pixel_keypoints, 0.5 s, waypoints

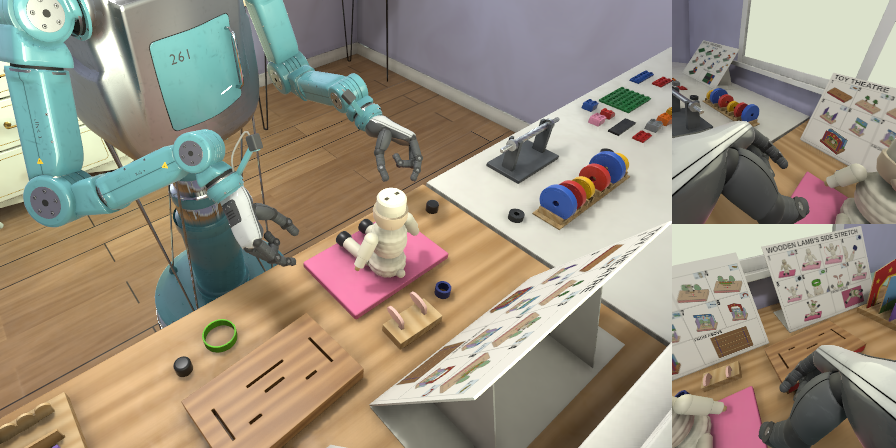R -80 38 824, 72 39 58, -4 85 -52, 28, tips 15 17 124, 15 77 125, 6 43 74. L 133 -103 978, 1 98 -21, -100 1 1, 27, tips 15 -18 124, 15 -76 125, 6 -43 75. Base. Camera 1460, -2 -73 -68

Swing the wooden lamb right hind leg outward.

R411459570471493534466523519t500500500i500500499m500500500 L560346500549426500574425500t500500500i500500500m500500500
